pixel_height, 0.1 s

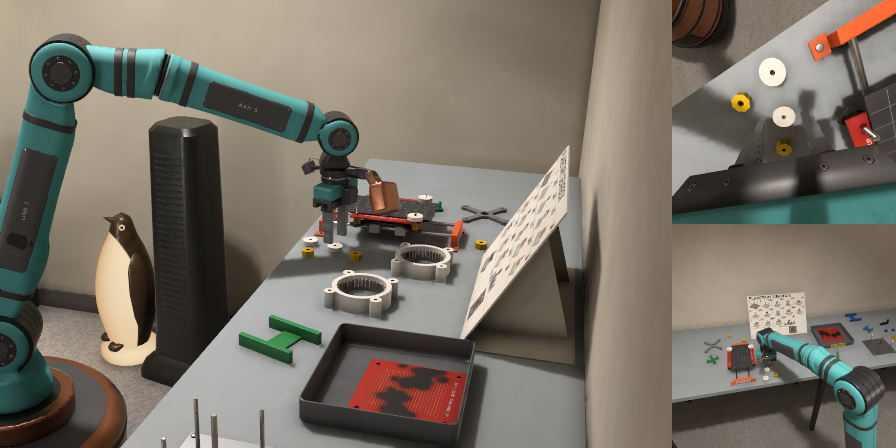R 9 646 1656, 0 100 0, 52 0 85, 46. Base. Camera 687, 1 35 94, 100 -2 0

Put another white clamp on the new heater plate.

R334238029500500500500 B500500500
